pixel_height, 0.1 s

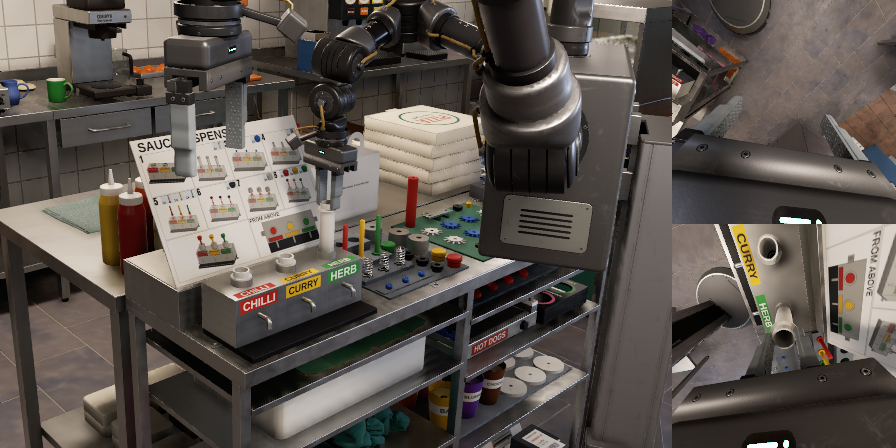R 1 520 1557, -1 100 0, -69 0 72, 30. L -124 224 824, 0 100 0, -30 0 -95, 110. Base. Camera 746, 1 34 94, 100 -3 0

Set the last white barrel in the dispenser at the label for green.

R327202221500500500494 L211149523500500500500 B500500500
